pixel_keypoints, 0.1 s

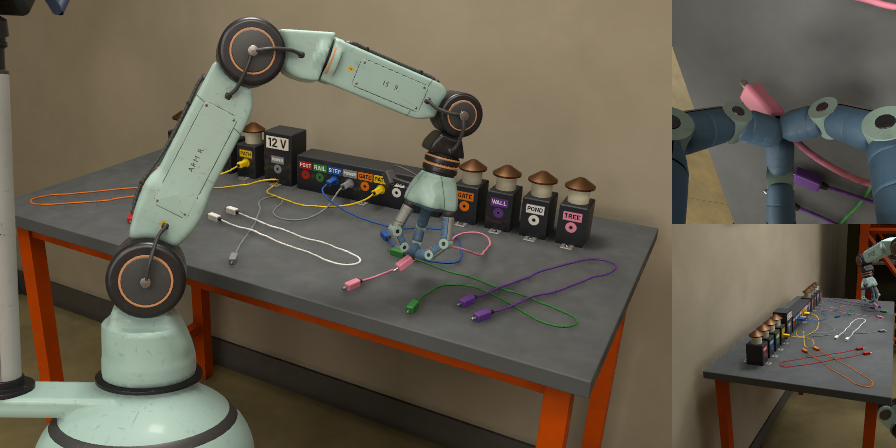R 136 56 1260, -24 95 20, 89 13 44, 1, tips 0 -10 130, 8 1 133, -7 1 133. Base. Camera 582, 2 -93 -37

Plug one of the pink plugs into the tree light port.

R609444500586541510601544508t500512492i477490479m523490479 B500500500
